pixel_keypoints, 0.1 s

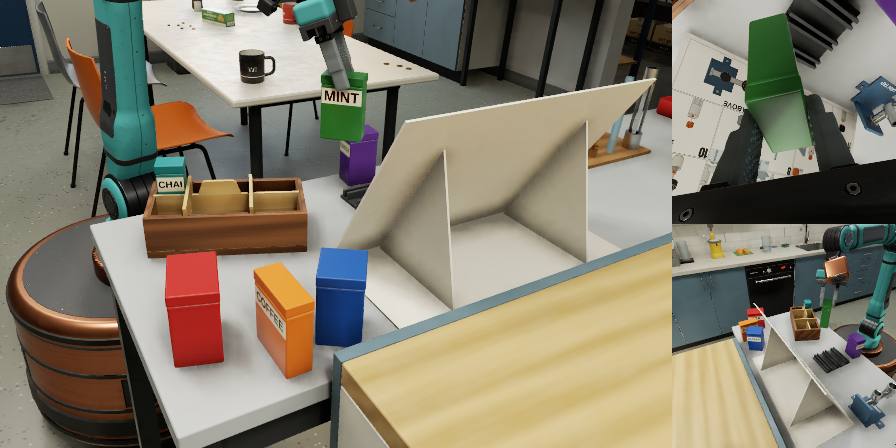R 12 -218 897, 32 86 39, 23 -48 85, 34. Base. Camera 1334, 3 -87 -49

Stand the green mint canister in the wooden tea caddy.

R445152469475276496476271465 B500500500
